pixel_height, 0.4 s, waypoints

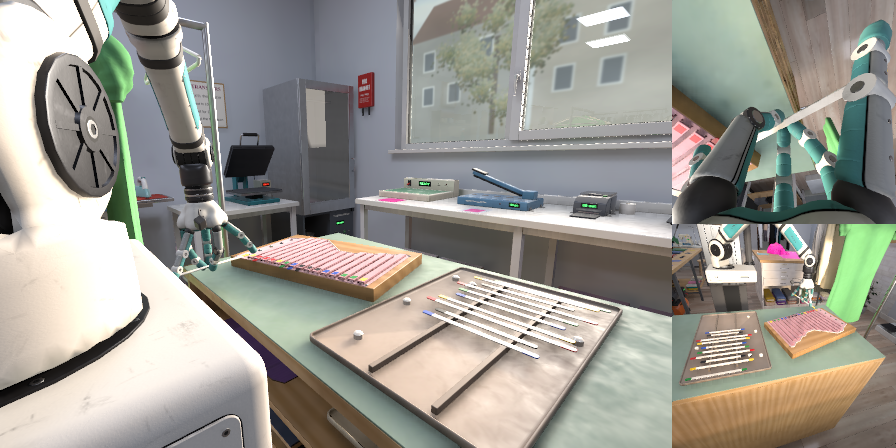R -302 244 737, 2 100 3, -83 0 56, 10, tips 0 -13 148, 106 -34 135, 8 10 147, -8 10 147, -105 -34 135. Base. Camera 299, 0 21 98, 100 2 0

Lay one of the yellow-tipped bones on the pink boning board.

R209269040500500500490t500503498i502499498m498498499r501498499l500500500 B500500500
